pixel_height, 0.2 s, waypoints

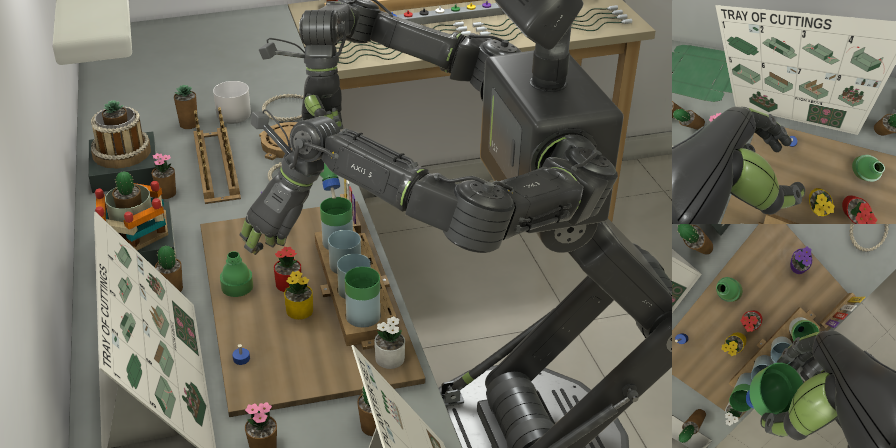R -62 982 1590, 18 61 -77, -22 79 57, 57, tips 15 10 125, 24 81 125, 6 82 125, -10 43 56, -22 42 51. L -158 1015 1381, -9 87 49, 63 -33 70, 46, tips 16 -16 124, 23 -77 125, 6 -78 125, -10 -40 66, -21 -39 60. Base. Camera 1301, -2 59 81, 100 4 0

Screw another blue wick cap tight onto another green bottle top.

R325151310518480525485t502516499i499493500m501493498r500500500l500500500 L246253249462517500499t501501500i500501500m500500500r500499500l500500500 B500500500
